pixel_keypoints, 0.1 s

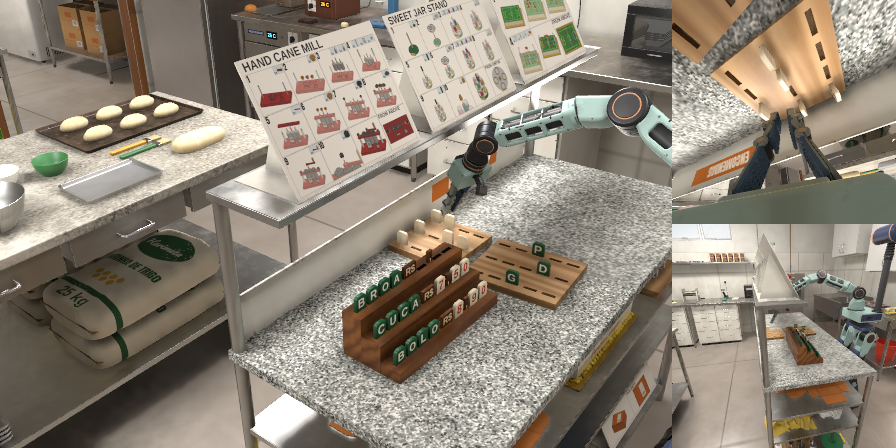R 325 -52 1993, -21 59 78, -86 28 -44, 14. Base. Camera 1046, -4 -88 -48

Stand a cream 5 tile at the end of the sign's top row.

R631424526617461524610467522 B500500500
